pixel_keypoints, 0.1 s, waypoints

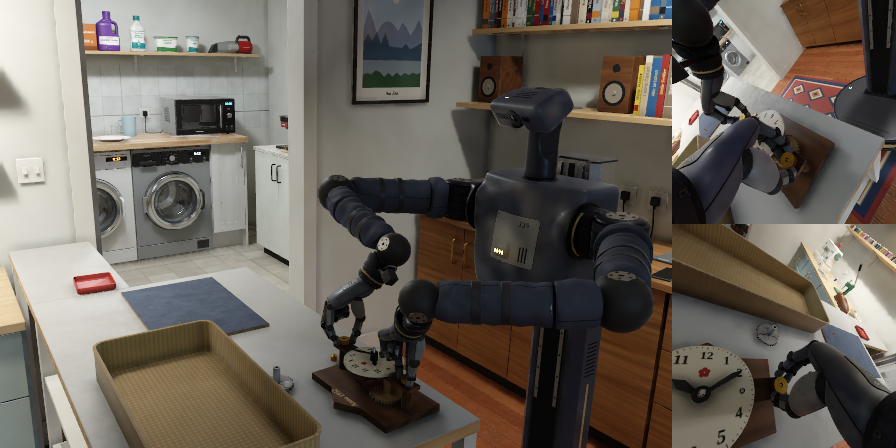R 16 247 1344, -1 97 25, -100 0 -3, 18, tips 15 28 125, 24 61 125, 7 61 126, -10 43 56, -22 42 51. L 135 291 1182, -2 97 24, 14 24 -96, 17, tips 15 -29 124, 24 -62 126, 6 -60 125, -10 -43 56, -22 -42 51. Base. Camera 666, 1 -97 -25

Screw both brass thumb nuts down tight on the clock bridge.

R507590499510670495502665505t501511497i499496499m500494498r500499500l500500500 L573637498568728506572720492t501492498i498508498m501504499r500500500l501501501 B500500500
